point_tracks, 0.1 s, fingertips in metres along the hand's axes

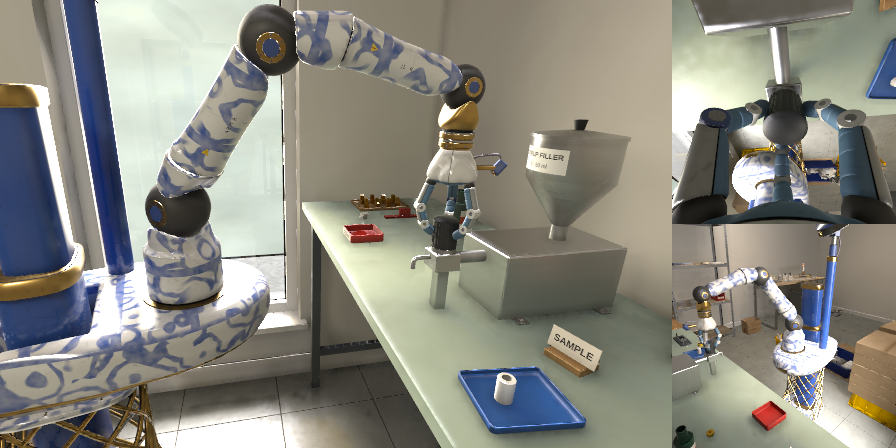R 208 7 745, -3 95 31, -39 28 -88, 39, tips 0 -26 146, 23 17 146, -26 11 146. Base. Camera 396, 2 -95 -30
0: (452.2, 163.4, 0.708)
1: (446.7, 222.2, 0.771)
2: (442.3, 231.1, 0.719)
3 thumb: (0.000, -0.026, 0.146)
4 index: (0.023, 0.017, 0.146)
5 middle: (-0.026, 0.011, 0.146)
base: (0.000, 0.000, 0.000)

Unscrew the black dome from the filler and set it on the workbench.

0: (452.2, 163.0, 0.707)
1: (440.2, 222.4, 0.766)
2: (448.5, 229.9, 0.724)
3 thumb: (0.000, 0.003, 0.130)
4 index: (-0.009, -0.008, 0.123)
5 middle: (0.013, -0.005, 0.121)
